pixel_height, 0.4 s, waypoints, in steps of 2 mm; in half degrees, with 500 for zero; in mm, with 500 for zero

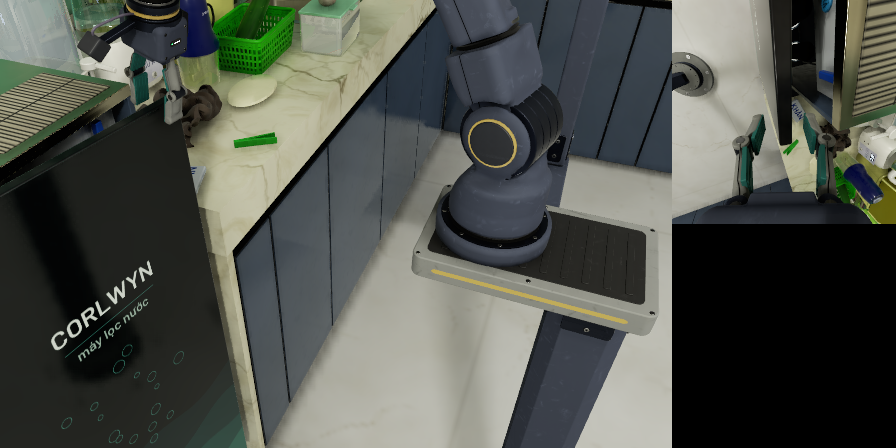R -256 380 745, -20 97 11, -83 -23 51, 50. Camera 1440, -1 63 78, 100 1 0

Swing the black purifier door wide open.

R163114522490504482475
